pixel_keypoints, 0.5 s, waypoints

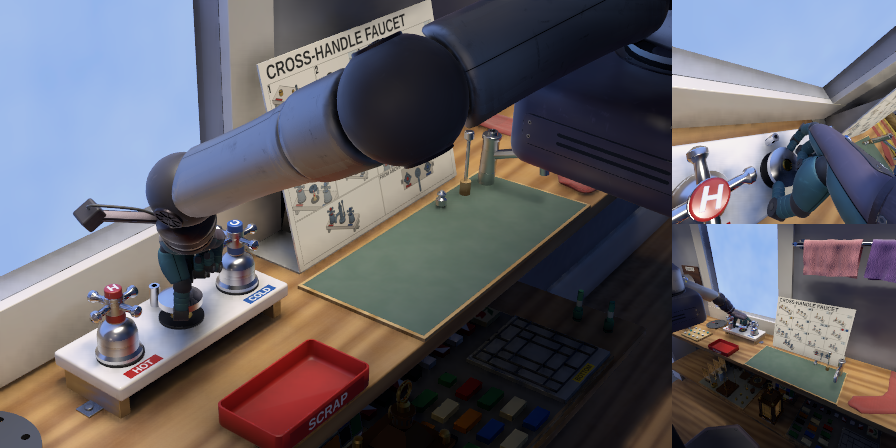R -189 97 1234, -1 89 46, -13 -46 88, 30, tips 16 16 108, 16 77 108, 6 45 63, -10 42 56, -22 42 51. Base. Camera 734, 1 -88 -47

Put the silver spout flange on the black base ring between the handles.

R340502505346643511346620500t500506499i501494498m500500500r500499501l501500500 B500500500
